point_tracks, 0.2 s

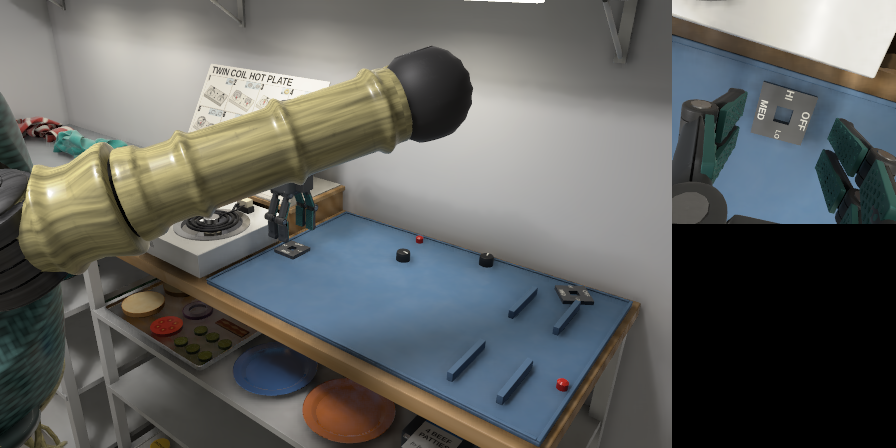R -94 7 1250, -1 91 41, 64 -31 71, 71. Base. Camera 1444, 0 -91 -41
0: (289.9, 173.2, 1.201)
1: (276.3, 233.0, 1.218)
2: (305.6, 219.6, 1.282)
base: (0.000, 0.000, 0.000)

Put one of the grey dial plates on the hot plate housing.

0: (289.3, 174.9, 1.201)
1: (275.9, 234.7, 1.218)
2: (305.3, 221.1, 1.283)
